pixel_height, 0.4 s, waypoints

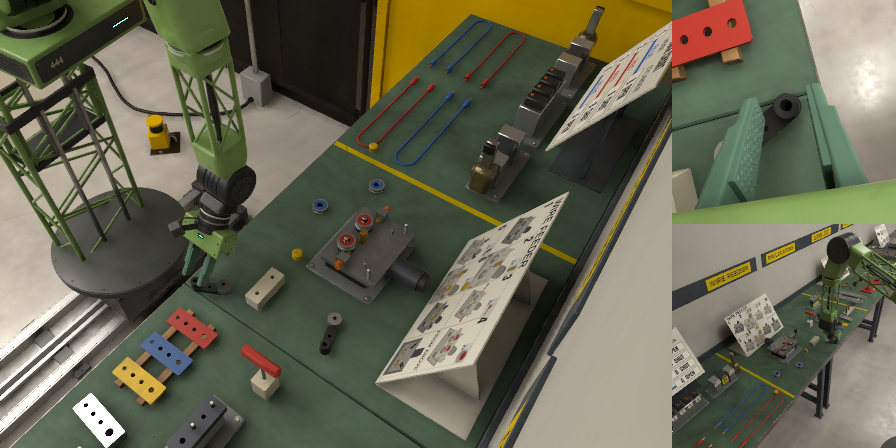R -290 1008 672, -34 83 -44, -79 0 62, 34. Base. Camera 1040, 1 77 63, 100 -1 0

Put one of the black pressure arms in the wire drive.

R193284016500500500500 B500500500
